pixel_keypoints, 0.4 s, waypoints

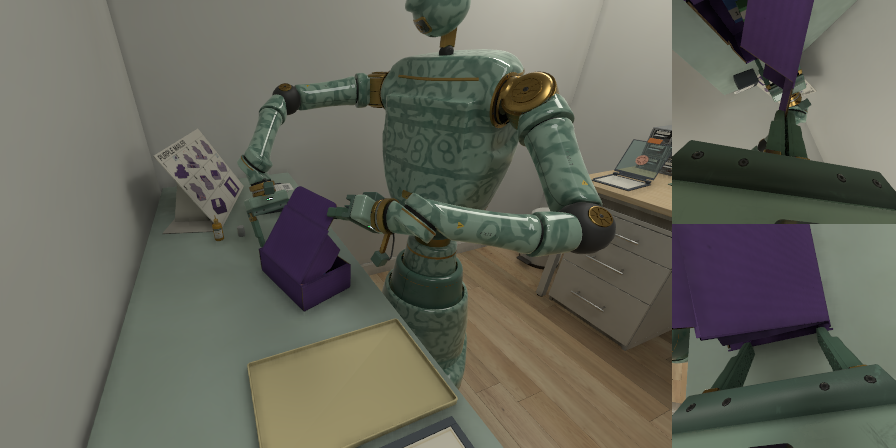R -160 36 872, 27 95 13, -78 30 -55, 85. L -3 -24 702, -74 -6 67, -63 -30 -72, 2. Base. Camera 1314, -1 -89 -46

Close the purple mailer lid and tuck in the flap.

R429457502458511502424529502 L545491519497483513502488506 B500500500
